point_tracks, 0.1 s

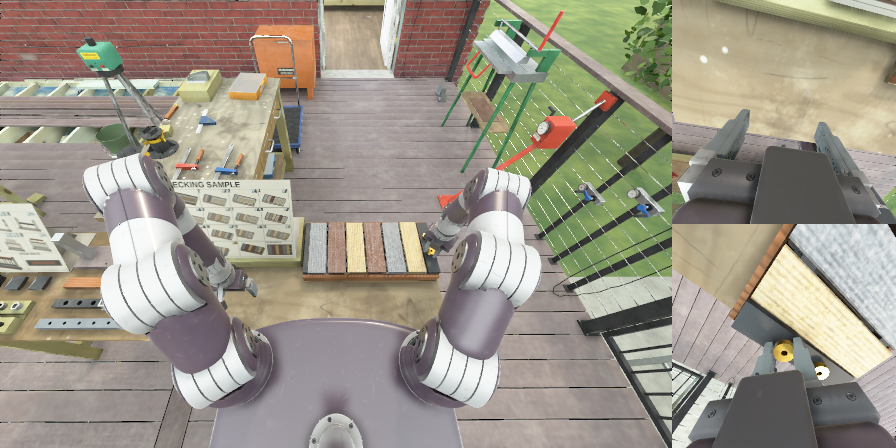R 356 100 905, 0 57 82, -76 -53 37, 27. L -315 219 783, 0 57 82, 100 -1 0, 94. Base. Head 0 55. Camera 882, 0 -57 -82
0: (442.0, 232.5, 0.806)
1: (436.2, 253.5, 0.896)
2: (424.7, 246.3, 0.914)
10: (223.5, 276.7, 0.684)
11: (255.2, 290.9, 0.783)
12: (219.9, 291.1, 0.783)
base: (0.000, 0.000, 0.000)
head: (0.000, 0.958)

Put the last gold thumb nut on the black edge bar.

0: (441.6, 233.4, 0.809)
1: (432.2, 252.3, 0.903)
2: (427.9, 248.5, 0.912)
10: (223.3, 276.8, 0.684)
11: (255.1, 291.0, 0.783)
12: (219.7, 291.2, 0.783)
head: (-0.001, 0.958)
